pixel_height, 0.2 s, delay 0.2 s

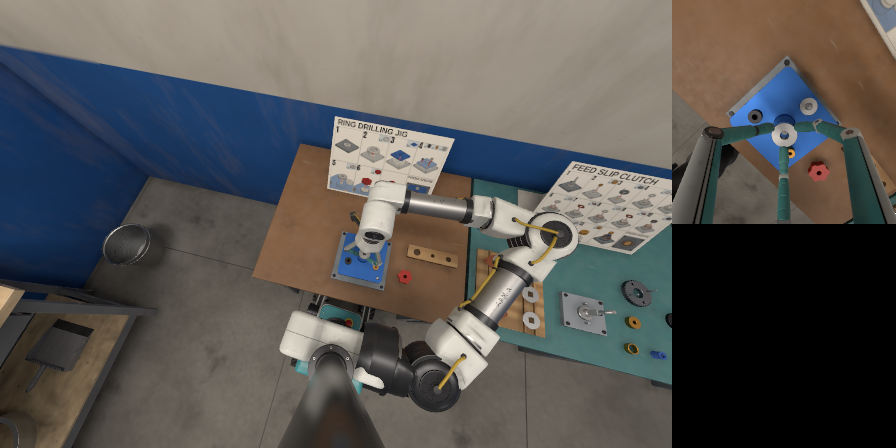R 95 839 216, 0 100 0, 100 0 9, 35, tips 0 -23 198, 21 12 199, -21 12 199. Base. Camera 955, 0 93 36, 100 0 0

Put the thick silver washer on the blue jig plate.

R363253112500500500485t500507498i490494497m510495497 B500500500
